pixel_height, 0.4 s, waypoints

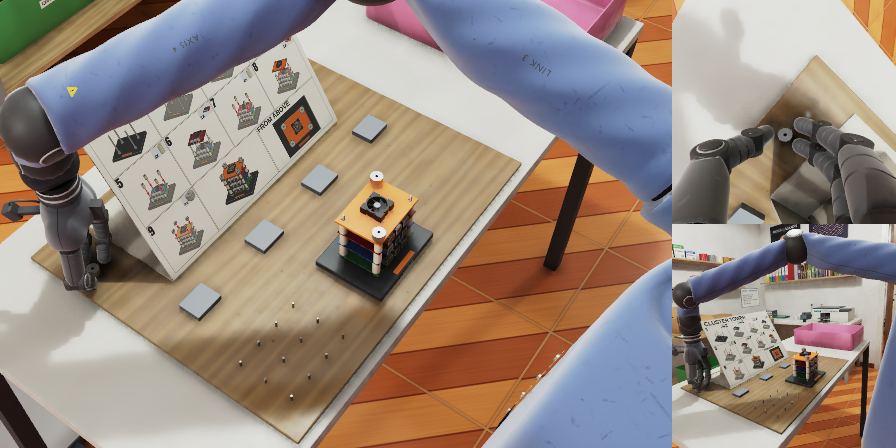R -367 1056 760, 0 100 4, -2 -4 100, 24, tips 0 -24 177, 15 22 178, -15 22 178. Camera 1088, 0 78 62, 100 0 0

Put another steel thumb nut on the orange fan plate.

R089265032500500500488t500506500i500495500m500494500
